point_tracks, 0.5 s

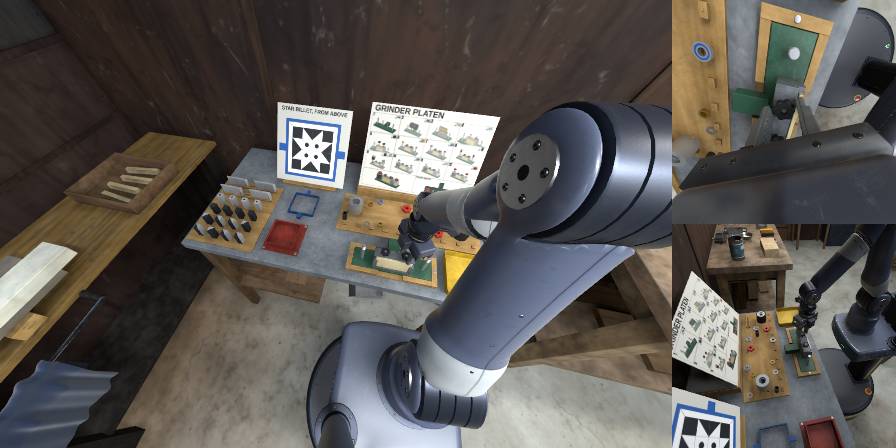R 217 95 684, 0 58 81, 27 78 -56, 35. Base. Camera 703, 0 -59 -81
0: (417.6, 232.4, 0.587)
1: (401.9, 246.4, 0.700)
2: (410.1, 261.9, 0.669)
base: (0.000, 0.000, 0.000)

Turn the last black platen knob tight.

0: (417.5, 232.2, 0.587)
1: (396.7, 252.5, 0.687)
2: (415.2, 255.5, 0.681)
